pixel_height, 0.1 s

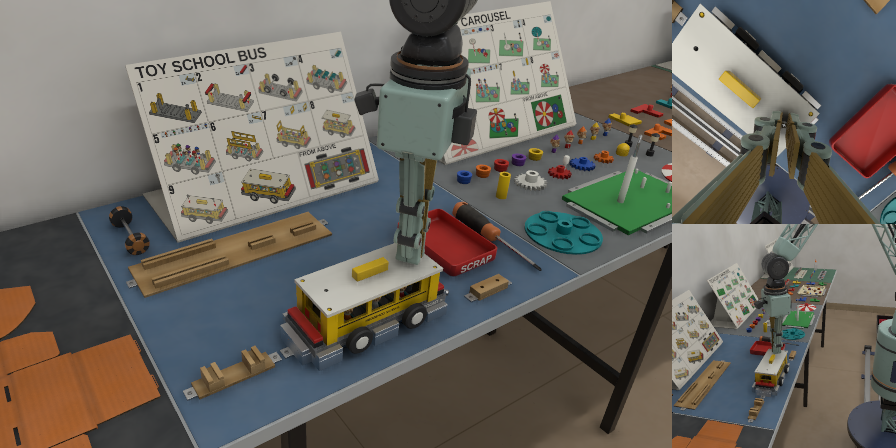R 113 471 689, 0 100 0, 40 -1 92, 7. Base. Camera 579, 1 54 84, 100 -2 0

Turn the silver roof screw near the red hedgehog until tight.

R411243108500542501493 B500500500
